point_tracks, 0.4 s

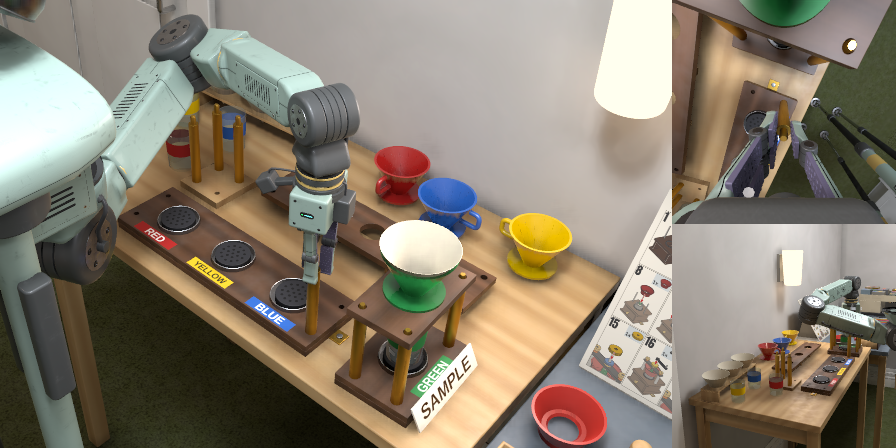R -30 59 1126, -6 78 62, -33 57 -75, 16. Base. Camera 906, 6 -78 -62
0: (317.5, 196.8, 1.052)
1: (317.8, 257.4, 1.140)
2: (308.8, 273.1, 1.113)
base: (0.000, 0.000, 0.000)

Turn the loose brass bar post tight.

0: (317.3, 196.3, 1.052)
1: (325.3, 257.4, 1.141)
2: (302.0, 272.2, 1.114)
